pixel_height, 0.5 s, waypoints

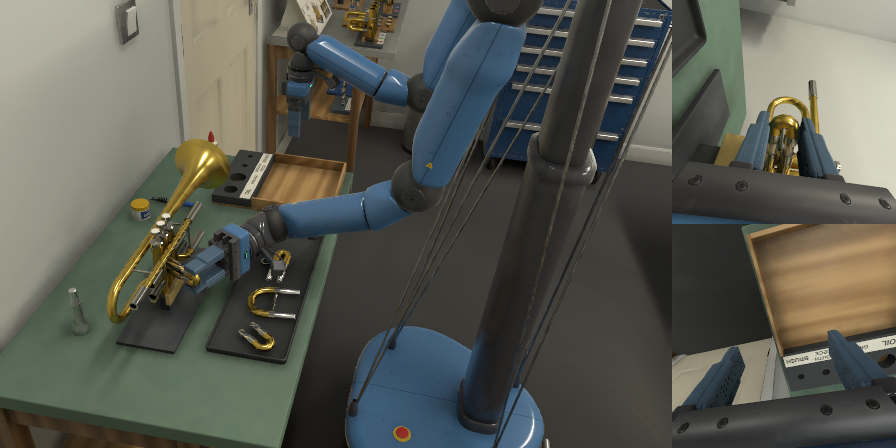R -47 684 1417, 0 100 0, -20 0 -98, 94. L -206 716 825, -58 0 -81, 0 -100 0, 33. Base. Camera 826, 4 57 82, 100 -7 0

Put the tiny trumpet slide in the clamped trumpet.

R298123142 L191274110500500500467 B500500500
